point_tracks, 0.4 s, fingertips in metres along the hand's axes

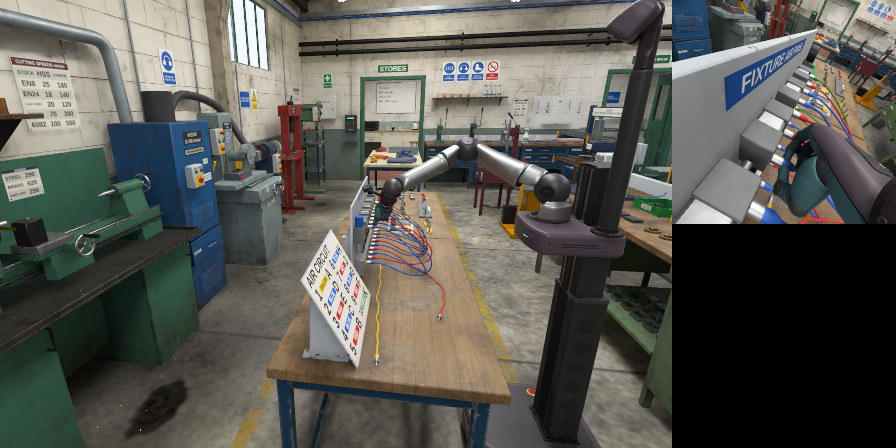R 169 7 1620, -27 90 33, 14 -31 94, 0, tips 18 36 105, 18 58 107, 7 45 63, -11 44 55, -22 42 50. Base. Camera 709, -2 -95 -31
0: (381.6, 199.6, 1.580)
1: (373.0, 225.3, 1.611)
2: (373.2, 223.9, 1.629)
3 thumb: (0.018, 0.036, 0.105)
4 index: (0.018, 0.058, 0.107)
5 middle: (0.007, 0.045, 0.063)
6 ring: (-0.011, 0.044, 0.055)
7 little: (-0.022, 0.042, 0.050)
base: (0.000, 0.000, 0.000)

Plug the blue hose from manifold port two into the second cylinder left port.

0: (381.5, 199.3, 1.580)
1: (372.9, 225.2, 1.608)
2: (373.1, 223.4, 1.632)
3 thumb: (0.018, 0.031, 0.106)
4 index: (0.018, 0.062, 0.107)
6 ring: (-0.010, 0.044, 0.055)
base: (0.000, 0.000, -0.001)
